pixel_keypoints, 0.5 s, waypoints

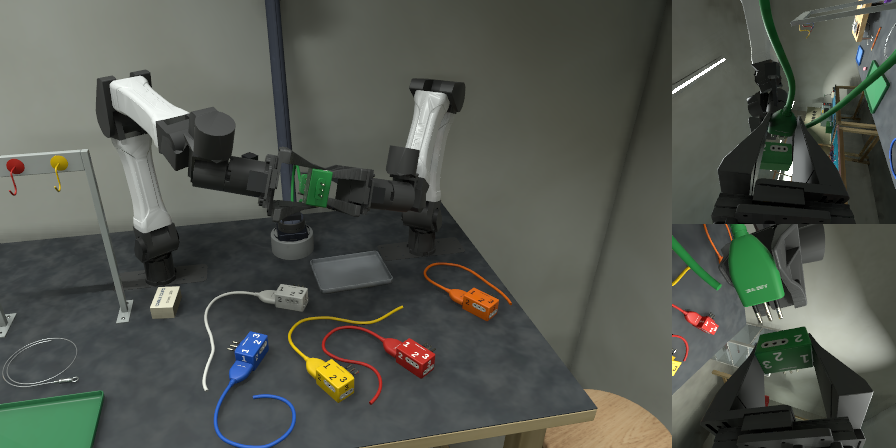R -34 -62 926, 97 16 17, 19 -97 -15, 60. L -55 -73 1008, -87 -8 -48, -14 98 10, 34. Camera 704, -1 -87 -49

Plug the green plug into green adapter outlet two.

R405424513474471509480411512 L527453494469461491473424491
